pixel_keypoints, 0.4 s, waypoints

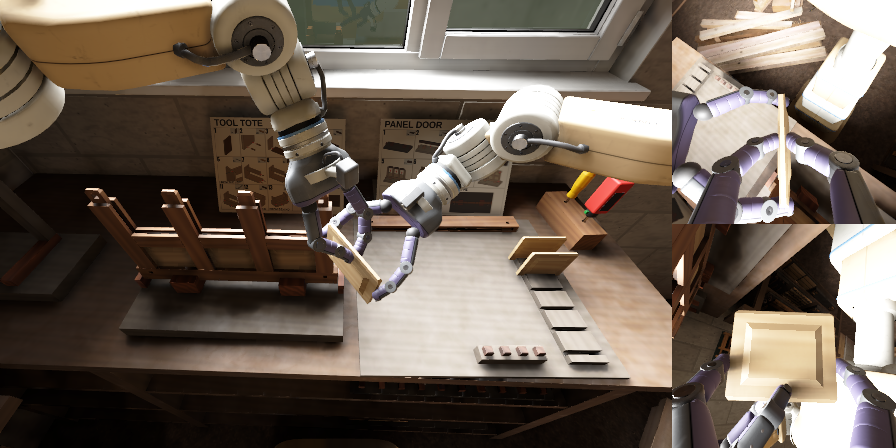R 28 53 424, -74 67 6, 60 69 -40, 108, tips 0 -64 146, 0 61 148. L 22 38 399, 36 85 39, -80 50 -35, 1, tips 0 8 145, 0 -10 146. Base. Head 0 46. Camera 667, 0 -69 -72

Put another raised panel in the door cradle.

R577470500490501508550609491t500488500i500513500 L482421499510542501519534497t500471481i500542469 B500500500
